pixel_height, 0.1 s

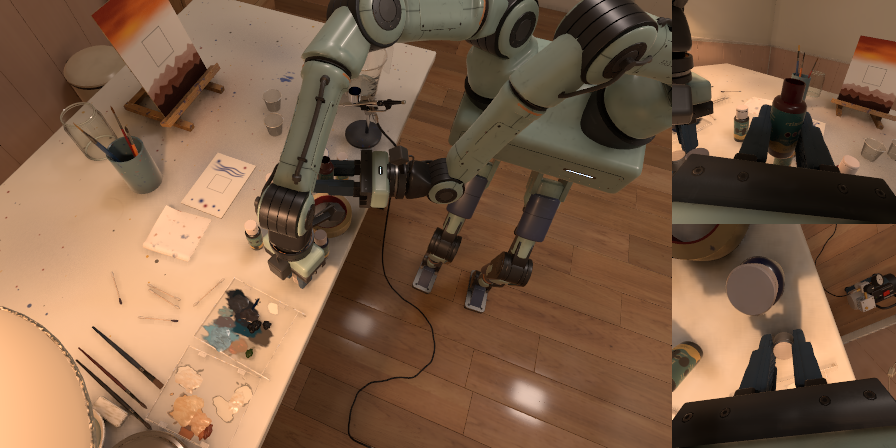R -69 691 298, 0 100 0, 78 0 -63, 22. L -29 582 442, -100 0 4, 4 0 100, 30. Camera 713, 0 86 51, 100 0 0

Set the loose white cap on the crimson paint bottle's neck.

R296262068501457506493 L319176132500500500494
